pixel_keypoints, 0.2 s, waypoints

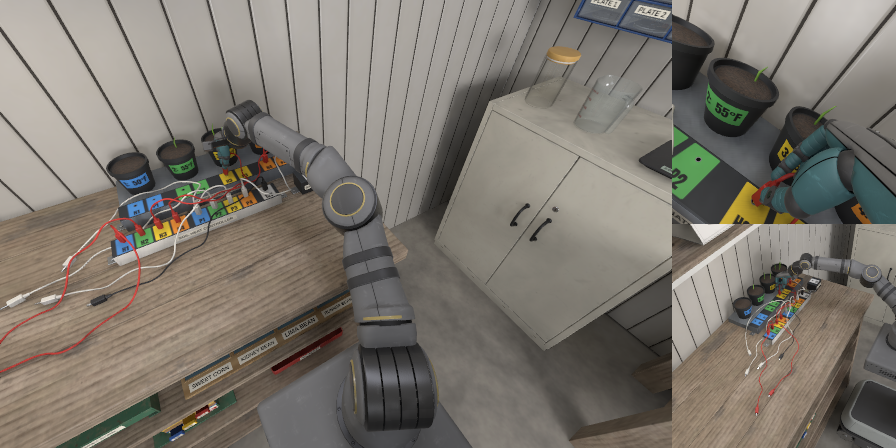R -300 -164 795, -26 66 70, -51 -71 48, 3, tips 13 27 105, 13 48 106, 5 36 63. Base. Head -30 49. Camera 571, 0 -66 -75

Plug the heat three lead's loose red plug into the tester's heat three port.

R387349505389412507387406502t500506500i501494500 B500499500 E502500
